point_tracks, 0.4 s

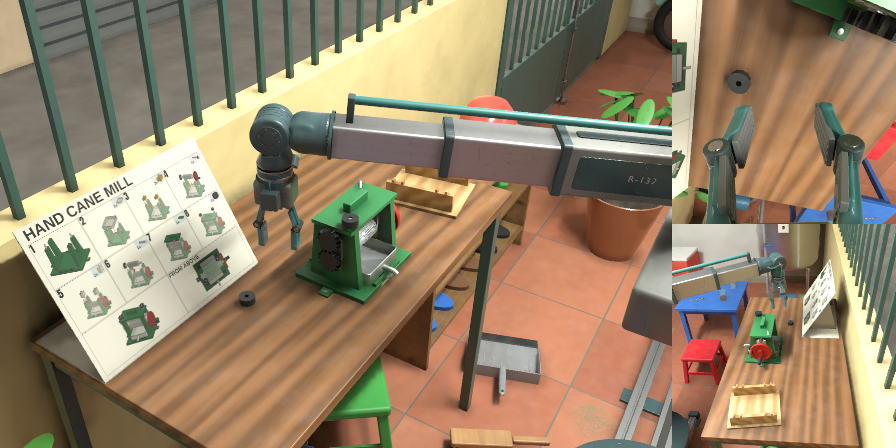R -107 28 1282, 0 83 56, 98 12 -18, 50. Camera 883, 0 -84 -55
0: (274.8, 182.9, 1.215)
1: (260.5, 235.6, 1.288)
2: (296.2, 240.2, 1.275)

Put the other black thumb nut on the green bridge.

0: (241.7, 219.4, 1.234)
1: (227.8, 273.2, 1.297)
2: (264.7, 270.7, 1.303)
